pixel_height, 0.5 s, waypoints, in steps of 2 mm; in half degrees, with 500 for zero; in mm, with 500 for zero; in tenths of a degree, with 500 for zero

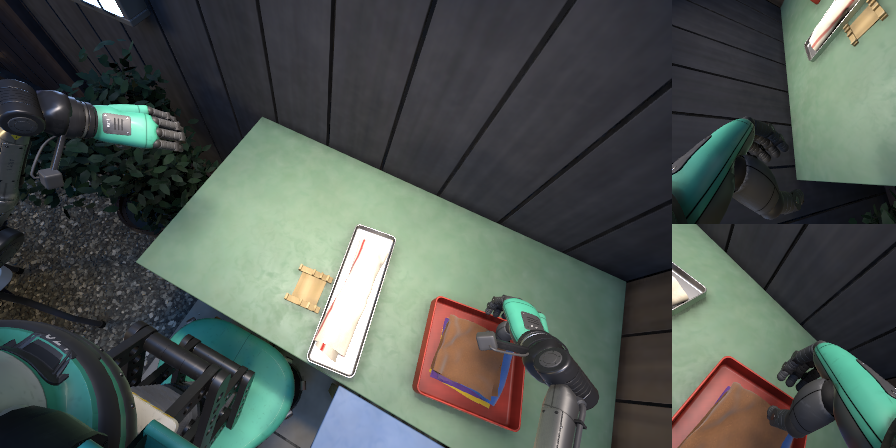R 364 656 90, -1 100 -1, 33 1 94, 34, tips 15 22 124, 21 71 125, 4 71 125, -13 72 122, -27 74 109. L -343 530 430, 0 87 49, -100 0 -1, 52, tips 15 -13 124, 21 -80 125, 4 -80 125, -13 -80 122, -28 -82 109. Base. Camera 1560, 5 90 43, 100 -5 0

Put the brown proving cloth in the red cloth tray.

R487322461500499500529t500483500i500516500m500517500r500516500l500516499 L160145516500499500529t500516500i500484500m500483500r500484500l501487498 B500500500
